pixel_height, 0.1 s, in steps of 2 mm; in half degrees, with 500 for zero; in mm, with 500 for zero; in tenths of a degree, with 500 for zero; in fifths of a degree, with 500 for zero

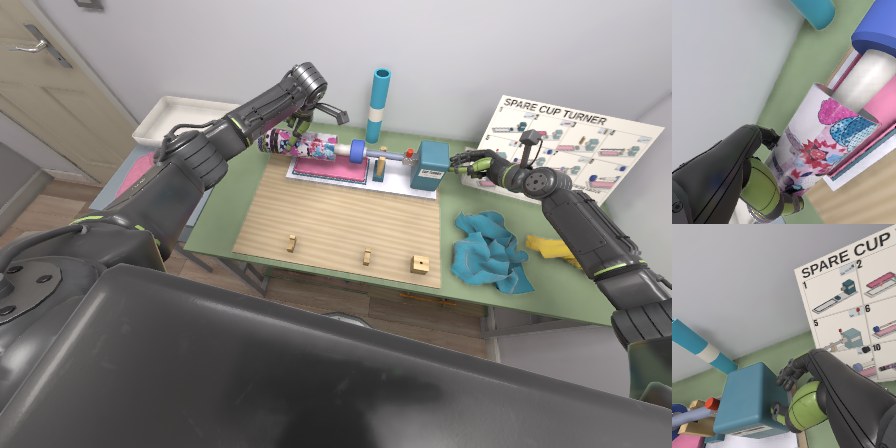R 329 526 466, -77 55 32, 50 21 84, 22, tips 15 28 124, 24 65 126, 6 66 125, -10 40 66, -21 39 59. L -128 534 564, -50 83 -24, -15 -35 -92, 67, tips 14 -7 124, 22 -88 125, 5 -89 126, -10 -43 56, -22 -42 50. Base. Head 14 62. Camera 1399, 0 88 47, 100 0 0

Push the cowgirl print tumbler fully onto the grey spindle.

R453164437500500500504t502496501i500500500m500500500r500500499l500500500 L301141433500501500485t508454489i499525498m500523495r500500500l500500500 B500500500 E500499
